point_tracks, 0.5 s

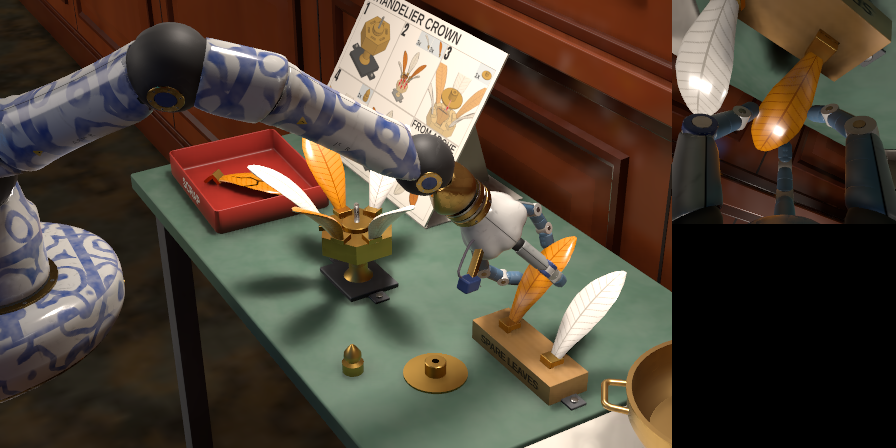R 269 54 1483, 65 50 57, -42 -39 82, 58, tips 0 -40 146, 30 20 146, -29 19 146. Base. Camera 1694, -4 -87 -49
0: (485.8, 218.6, 1.414)
1: (555.3, 276.6, 1.450)
2: (521.9, 251.9, 1.515)
3: (0.000, -0.040, 0.146)
4: (0.030, 0.020, 0.146)
5: (-0.029, 0.019, 0.146)
base: (0.000, 0.000, 0.000)

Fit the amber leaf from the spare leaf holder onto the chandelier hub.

0: (483.7, 214.2, 1.409)
1: (551.0, 268.7, 1.452)
2: (524.0, 248.7, 1.504)
3: (0.000, -0.027, 0.144)
4: (0.023, 0.009, 0.144)
5: (-0.022, 0.011, 0.144)
